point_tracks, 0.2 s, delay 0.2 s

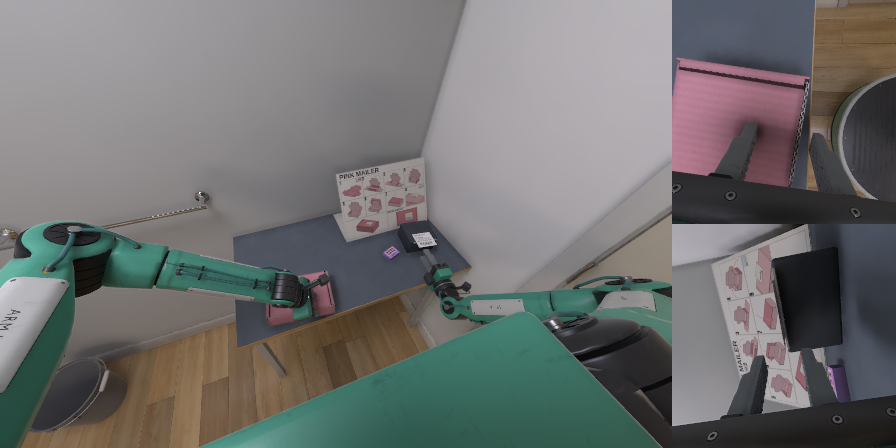R 343 122 859, -20 -71 68, 0 69 72, 34. L -69 261 729, 30 48 83, 21 81 -54, 51. Base. Camera 1557, 0 -70 -72
0: (440.7, 282.5, 0.778)
1: (426.4, 250.5, 0.840)
2: (422.4, 258.8, 0.878)
10: (297.5, 295.6, 0.630)
11: (315.5, 314.7, 0.710)
12: (312.0, 292.5, 0.749)
base: (0.000, 0.000, 0.000)

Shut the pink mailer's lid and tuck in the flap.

0: (439.4, 280.2, 0.783)
1: (425.5, 248.6, 0.845)
2: (421.3, 257.0, 0.884)
10: (297.4, 295.3, 0.631)
11: (315.3, 314.6, 0.710)
12: (311.9, 292.5, 0.749)
